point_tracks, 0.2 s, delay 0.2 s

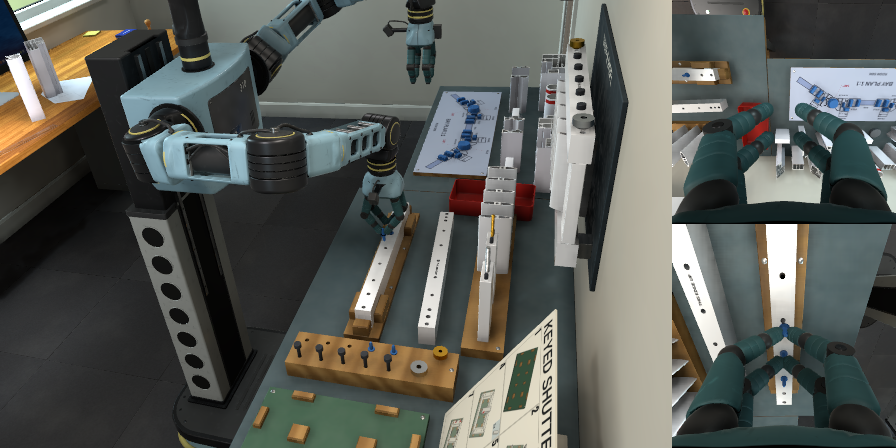R 108 0 1304, 10 83 55, -95 -8 29, 1, tips 19 -7 130, 19 10 131, -19 4 130, -19 -7 130. L 213 -369 1486, 10 82 56, 29 -56 78, 22, tips 19 19 131, 19 -19 131, -19 -19 131, -19 19 131. Base. Camera 834, -10 -82 -56
0: (381.6, 174.7, 1.238)
1: (389.3, 223.2, 1.301)
2: (380.0, 222.4, 1.307)
3: (0.019, -0.007, 0.130)
4: (0.019, 0.010, 0.131)
5: (-0.019, 0.004, 0.130)
6: (-0.019, -0.007, 0.130)
10: (419.8, 25.3, 1.420)
11: (422.5, 71.0, 1.503)
12: (419.5, 77.2, 1.470)
13: (0.019, 0.019, 0.131)
14: (0.019, -0.019, 0.131)
15: (-0.019, -0.019, 0.131)
16: (-0.019, 0.019, 0.131)
base: (0.000, 0.000, 0.000)

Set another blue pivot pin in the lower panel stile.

0: (382.3, 176.2, 1.244)
1: (390.1, 224.2, 1.308)
2: (381.1, 223.5, 1.314)
3: (0.019, 0.002, 0.127)
4: (0.019, -0.004, 0.125)
5: (-0.019, -0.008, 0.123)
6: (-0.019, 0.006, 0.124)
10: (419.7, 25.3, 1.419)
11: (422.5, 71.0, 1.502)
12: (419.5, 77.3, 1.469)
